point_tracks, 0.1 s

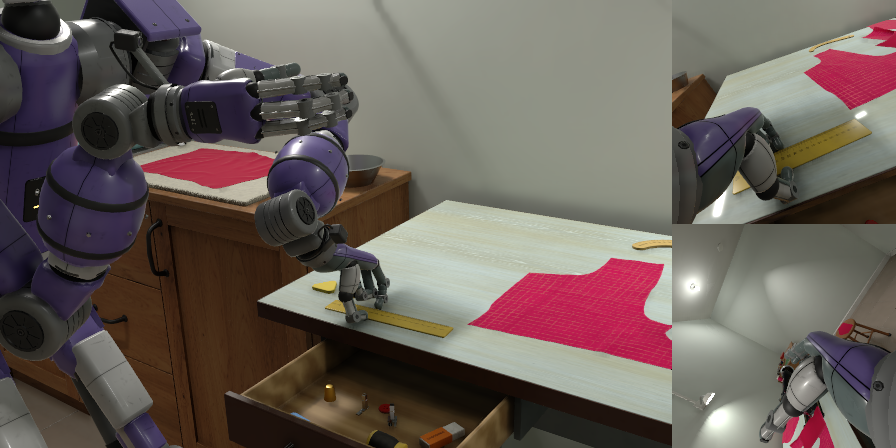R -25 -153 807, 88 -31 35, 44 31 -84, 96, tips 15 -12 123, 21 106 124, 4 106 125, -13 107 122. L 57 143 1191, 29 94 14, -57 29 -77, 18, tips 17 -22 107, 17 -66 108, 6 -43 68, -10 -42 60. Camera 524, -5 -94 -33
0: (203.9, 106.6, 0.765)
1: (289.8, 69.6, 0.856)
2: (335.9, 85.9, 0.758)
3: (0.015, -0.012, 0.123)
4: (0.021, 0.106, 0.124)
5: (0.004, 0.106, 0.125)
6: (-0.013, 0.107, 0.122)
10: (349.3, 242.2, 1.174)
11: (365.3, 319.7, 1.176)
12: (378.3, 310.2, 1.206)
13: (0.017, -0.022, 0.107)
14: (0.017, -0.066, 0.108)
15: (0.006, -0.043, 0.068)
16: (-0.010, -0.042, 0.060)

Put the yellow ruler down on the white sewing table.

10: (349.2, 242.1, 1.174)
11: (365.0, 319.8, 1.176)
12: (378.5, 310.0, 1.206)
13: (0.017, -0.020, 0.107)
14: (0.018, -0.067, 0.108)
